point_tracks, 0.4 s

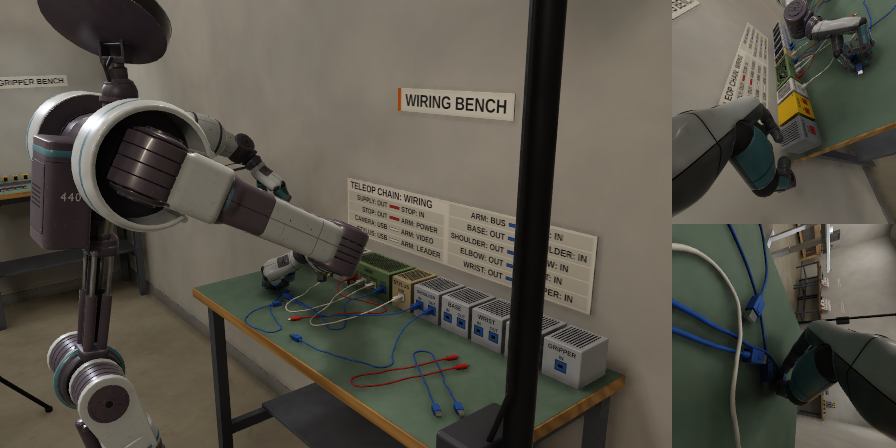R -194 197 1993, -16 51 85, -97 7 -22, 2, tips 22 42 153, 24 75 154, 9 54 82. L -205 -62 2230, 25 80 54, -80 -14 59, 15, tips 24 -34 133, 26 -83 135, 9 -54 93. Base. Camera 739, -2 -96 -27
0: (277.8, 267.3, 1.891)
1: (278.3, 283.5, 1.995)
2: (271.5, 284.1, 1.990)
3: (0.022, 0.042, 0.153)
4: (0.024, 0.075, 0.154)
5: (0.009, 0.054, 0.082)
10: (267.9, 177.9, 2.165)
11: (274.8, 205.2, 2.240)
12: (281.9, 206.4, 2.220)
13: (0.024, -0.034, 0.133)
14: (0.026, -0.083, 0.135)
15: (0.009, -0.054, 0.093)
base: (0.000, 0.000, 0.000)

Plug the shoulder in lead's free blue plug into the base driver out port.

0: (277.6, 262.5, 1.887)
1: (277.8, 279.1, 1.991)
2: (271.6, 279.6, 1.987)
3: (0.022, 0.046, 0.151)
4: (0.024, 0.072, 0.153)
5: (0.009, 0.055, 0.080)
10: (267.9, 177.9, 2.165)
11: (274.8, 205.2, 2.240)
12: (281.8, 206.4, 2.220)
13: (0.025, -0.034, 0.133)
14: (0.025, -0.084, 0.135)
